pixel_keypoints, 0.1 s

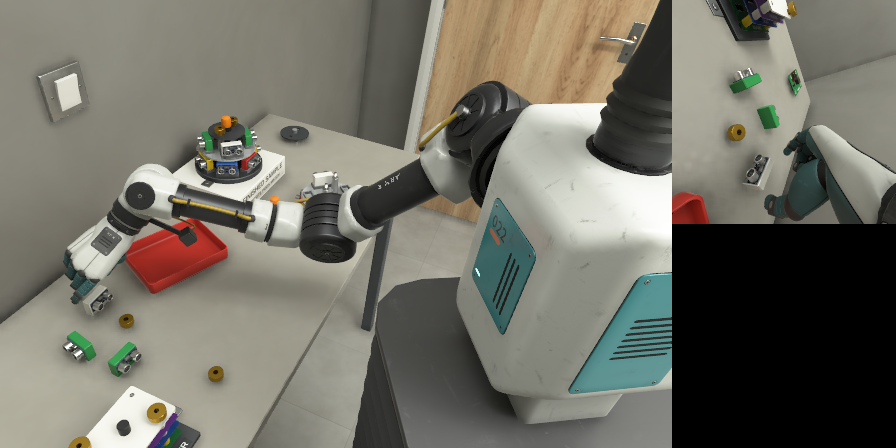R -444 109 885, -54 54 65, -33 57 -75, 41, tips 15 9 124, 15 85 125, 6 44 74, -10 41 66, -21 39 59. Base. Camera 737, 7 -78 -63

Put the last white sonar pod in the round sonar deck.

R274540506270572507245608503t500500500i500500500m500500499r500500500l499500500 B500500500
